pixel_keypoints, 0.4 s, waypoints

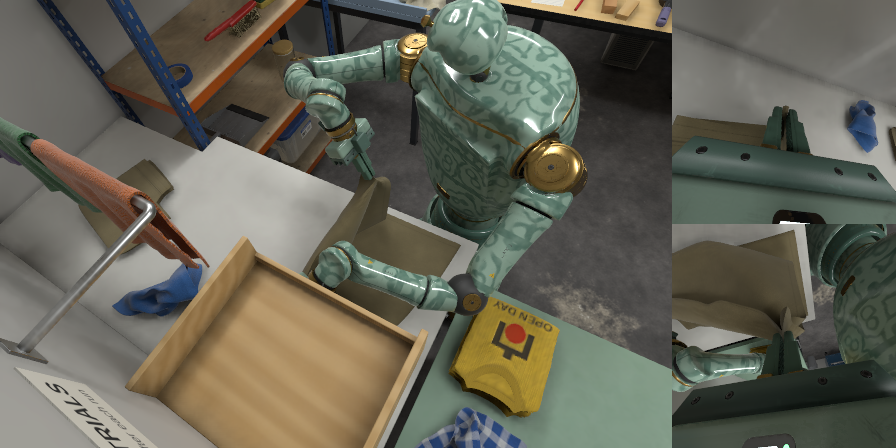R 78 -122 931, 48 67 57, 59 -73 35, 3. L -119 238 906, -61 75 26, -73 -66 17, 8. Base. Camera 999, -12 -52 -85

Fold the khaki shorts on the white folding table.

R508363500529426501533419498 L479596500446644499452654500 B495516493
